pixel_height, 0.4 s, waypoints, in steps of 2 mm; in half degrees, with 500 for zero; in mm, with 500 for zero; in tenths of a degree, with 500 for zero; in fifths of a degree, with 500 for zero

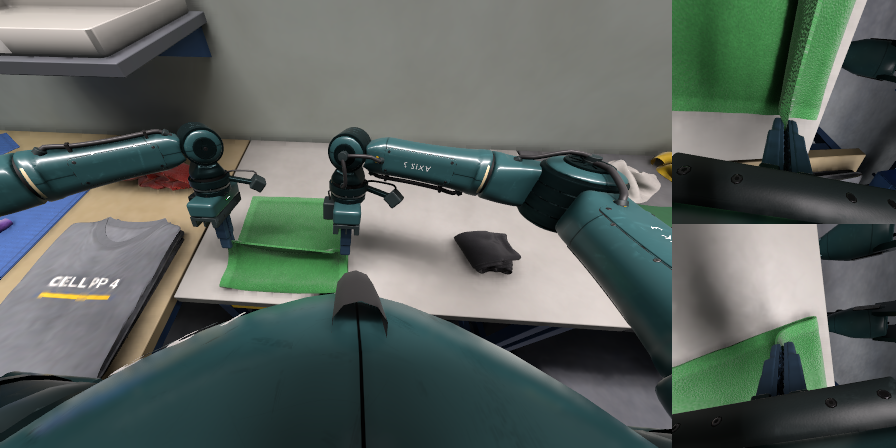R 20 435 276, -2 95 -31, -7 -32 -95, 3. L -235 434 293, -3 95 -31, -6 -31 -95, 4. Base. Head 4 52. Camera 1306, 0 79 62, 100 0 0

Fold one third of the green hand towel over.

R345246420490500501497 L234240421490500501496 E499500
